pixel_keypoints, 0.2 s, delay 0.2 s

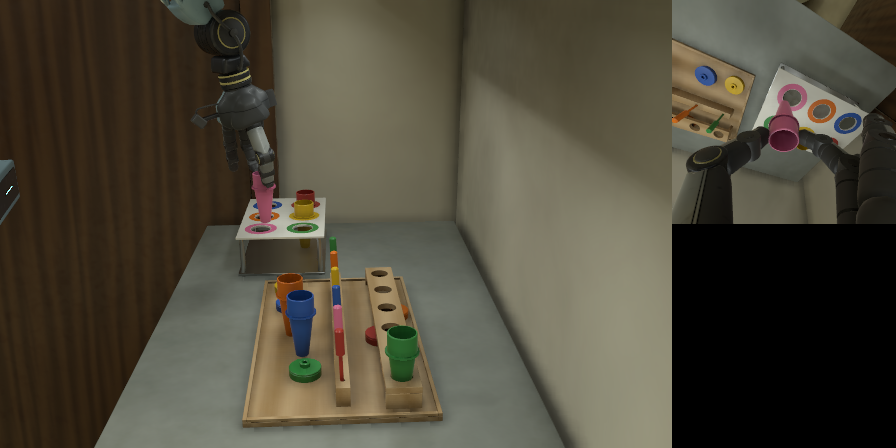R -147 -102 1392, 22 89 40, -39 -29 87, 34, tips 0 -30 175, 30 108 170, 0 27 177, -30 108 170. Camera 570, -2 -94 -33

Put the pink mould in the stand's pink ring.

R405341510425430515417422506t500510497i500501499m500486495r500500500
